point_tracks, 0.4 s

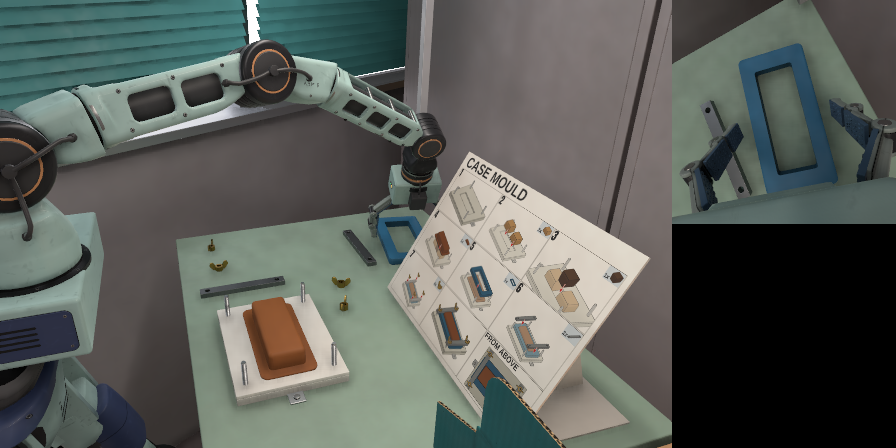R 154 15 1236, -4 63 77, 99 -5 9, 127. Base. Camera 568, -1 -91 -42
0: (411.1, 193.6, 1.144)
1: (371.0, 231.1, 1.230)
2: (435.2, 227.9, 1.243)
base: (0.000, 0.000, 0.000)

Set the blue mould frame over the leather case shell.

0: (410.4, 198.7, 1.151)
1: (370.8, 235.6, 1.238)
2: (434.5, 232.2, 1.251)
